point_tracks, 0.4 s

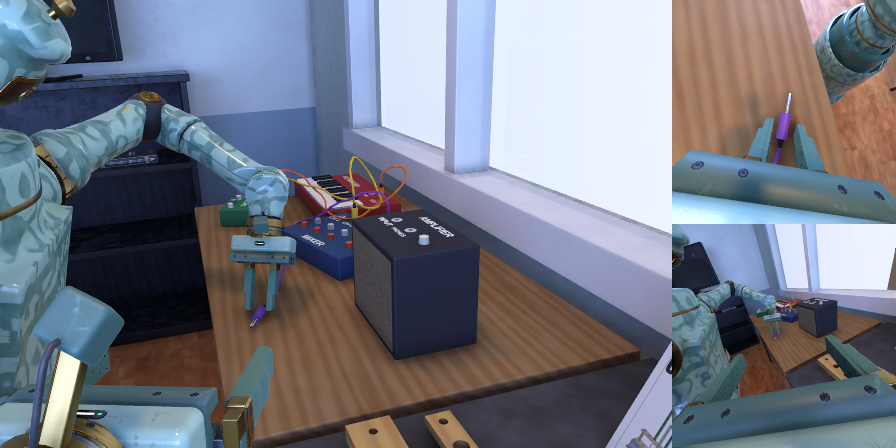R -111 98 382, 11 -19 98, 99 -1 -12, 110. L -137 143 992, -5 99 -14, -98 -2 19, 30. Base. Camera 471, -5 -95 -32
0: (77.1, 474.5, 0.265)
1: (87.0, 362.8, 0.389)
2: (267.1, 365.9, 0.374)
10: (263.4, 236.5, 1.008)
11: (245.8, 302.0, 0.996)
12: (272.2, 303.4, 0.987)
base: (0.000, 0.000, 0.000)

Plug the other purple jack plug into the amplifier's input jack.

0: (76.2, 474.8, 0.264)
1: (86.4, 362.9, 0.389)
2: (266.6, 365.8, 0.374)
10: (263.7, 240.2, 1.011)
11: (246.5, 305.6, 0.999)
12: (272.7, 306.9, 0.989)
